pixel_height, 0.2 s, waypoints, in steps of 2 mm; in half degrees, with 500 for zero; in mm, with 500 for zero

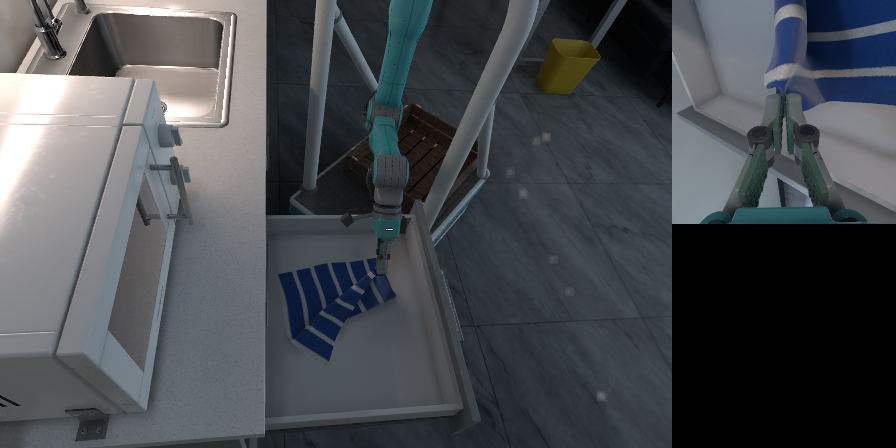R 209 867 518, 5 82 -57, -6 57 82, 2. Camera 1629, 9 80 59, 99 -11 0

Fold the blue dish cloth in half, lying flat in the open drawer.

R382264377499497500498
